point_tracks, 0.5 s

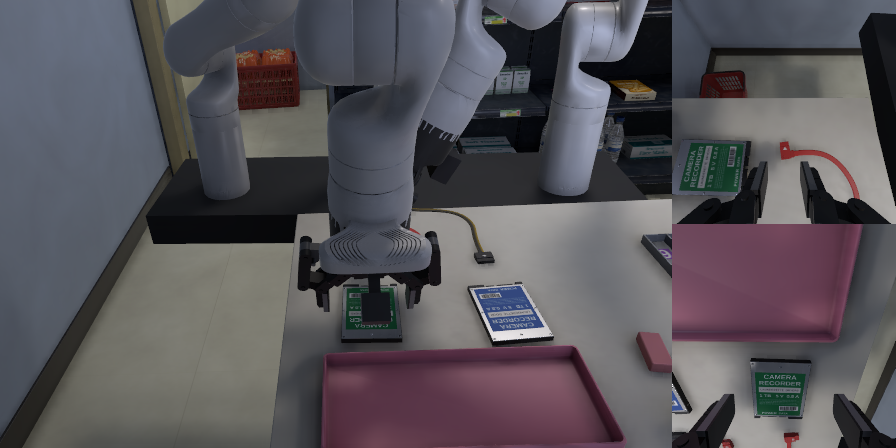R 35 81 577, 3 68 73, -100 4 1, 85. L 51 -14 683, -43 76 49, 1 -54 84, 31. Camera 437, -5 -85 -53
0: (368.6, 222.2, 0.489)
1: (414.8, 294.8, 0.577)
2: (319.2, 298.3, 0.578)
10: (421.2, 135.3, 0.624)
11: (372.9, 202.6, 0.704)
12: (375.1, 223.2, 0.661)

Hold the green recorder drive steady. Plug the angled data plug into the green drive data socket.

0: (368.7, 241.4, 0.499)
1: (416.6, 310.9, 0.584)
2: (322.3, 311.9, 0.590)
10: (401.9, 155.8, 0.655)
11: (352.4, 220.5, 0.726)
12: (358.6, 240.8, 0.683)
